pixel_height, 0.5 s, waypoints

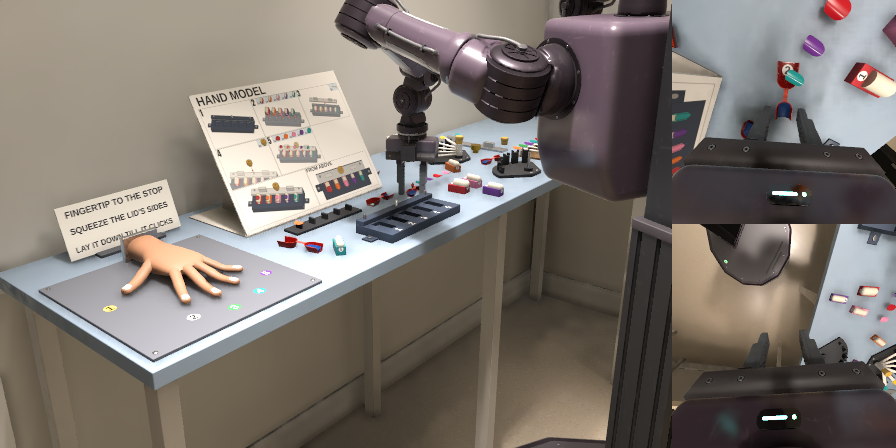R 484 290 1445, 0 100 0, -87 0 49, 43. L 160 478 1514, 0 100 0, 95 0 -32, 37. Base. Camera 493, -1 34 94, 100 3 0

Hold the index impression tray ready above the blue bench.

R571109203500500500500 L411188016500500501496
